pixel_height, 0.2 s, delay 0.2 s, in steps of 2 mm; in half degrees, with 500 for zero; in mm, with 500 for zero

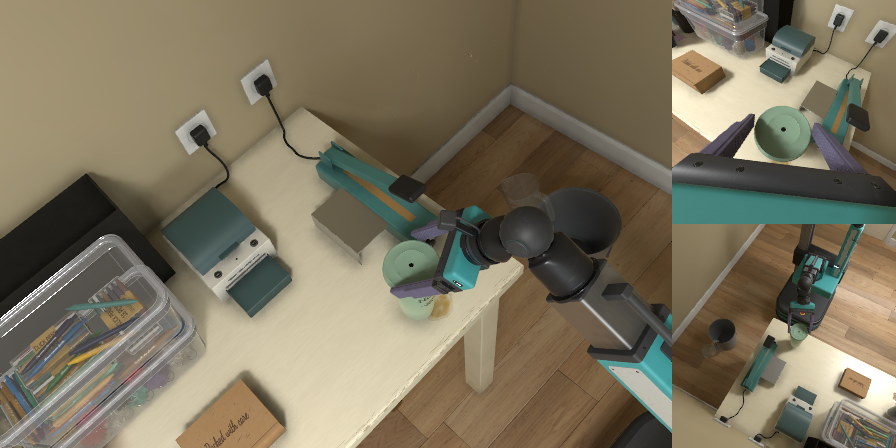R -51 968 518, -65 71 26, 37 -1 93, 107. Camera 1919, -16 83 53, 98 19 0

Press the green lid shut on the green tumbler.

R409263474500500500490
